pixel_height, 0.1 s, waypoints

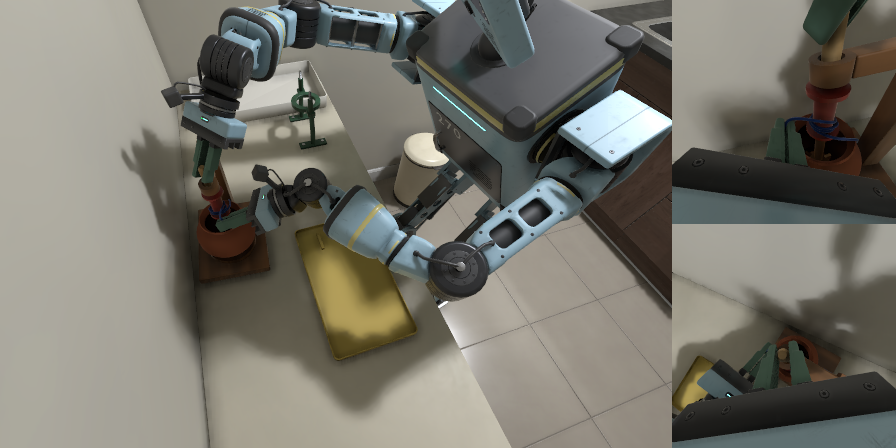R -245 486 458, -33 81 -49, -83 0 55, 15. L -221 589 411, -92 34 -19, -7 35 93, 2. Base. Camera 765, 2 82 58, 100 -3 0

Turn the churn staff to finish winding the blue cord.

R202173278500526500485 L219225174505500501498 B500500500
